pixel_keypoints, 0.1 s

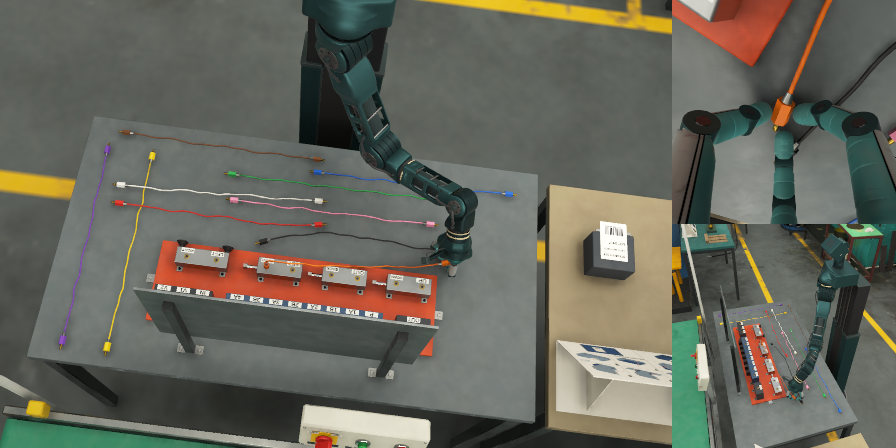R 312 100 2052, -1 37 93, 2 -93 37, 23, tips 0 -21 152, 16 9 151, -16 9 151. Base. Camera 1927, 6 -38 -92

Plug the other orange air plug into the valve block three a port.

R619530499615564499616536500t500497501i506503502m495503502
